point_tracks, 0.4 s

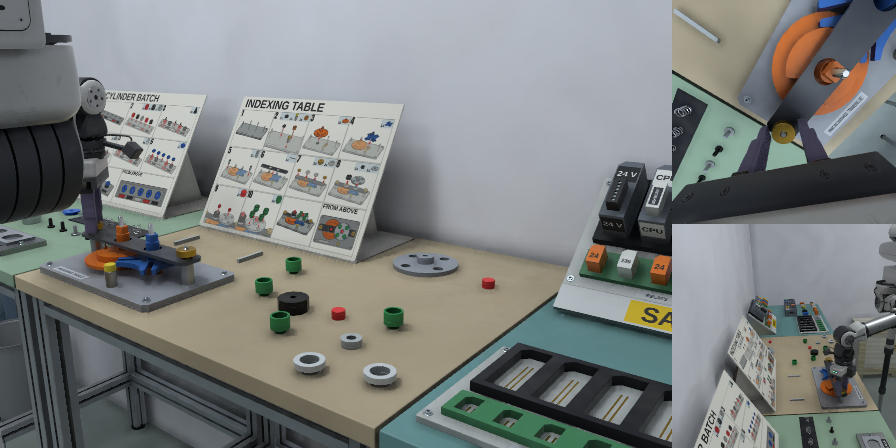R -433 -1 1184, 1 97 26, 15 26 -96, 39. Base. Camera 368, -2 -97 -26
0: (86.0, 155.9, 1.153)
1: (96.4, 218.3, 1.212)
2: (89.7, 226.6, 1.156)
base: (0.000, 0.000, 0.000)

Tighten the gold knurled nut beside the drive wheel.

0: (86.1, 156.1, 1.154)
1: (87.1, 220.8, 1.197)
2: (99.7, 224.4, 1.171)
